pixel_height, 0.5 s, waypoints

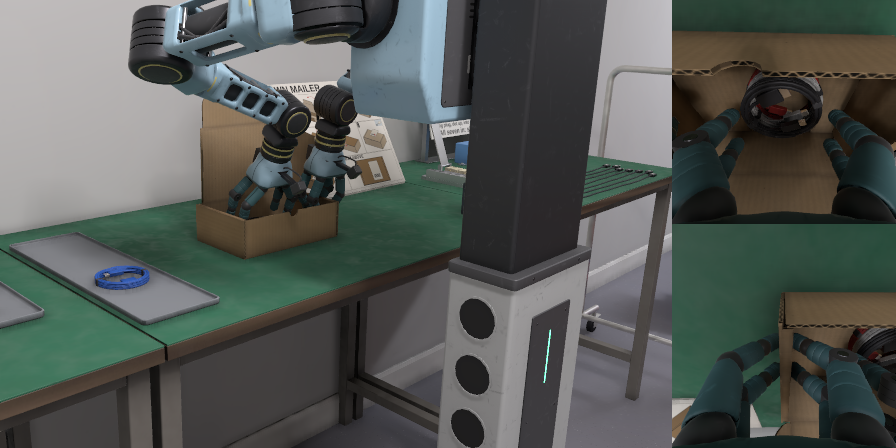R -26 380 1448, -14 98 14, -71 0 -71, 3, tips 19 -8 130, 19 11 130, -19 10 131, -19 -9 130. L -139 374 1370, -26 93 27, -71 1 -70, 92, tips 18 54 131, 19 -54 131, -19 -54 131, -19 54 131. Base. Camera 426, 1 27 96, 100 -3 0

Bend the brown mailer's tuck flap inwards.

R317208047500500500497t500518491i500469481m500466477r500532477 L262175132502483491467t500482500i500518500m500516500r500484500 B500500500
